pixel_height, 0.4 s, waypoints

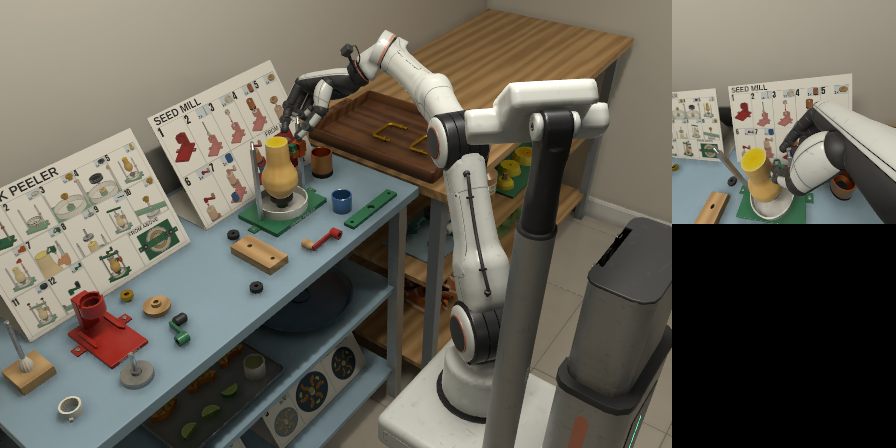R -131 779 1452, -50 72 -48, -68 0 73, 15, tips 22 41 176, 21 93 178, 9 62 105, -14 57 94, -31 55 85. Base. Camera 985, -2 59 80, 100 4 0

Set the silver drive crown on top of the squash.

R286096299499493501499t500500500i501499500m499500500r500500500l500500499 B500500500
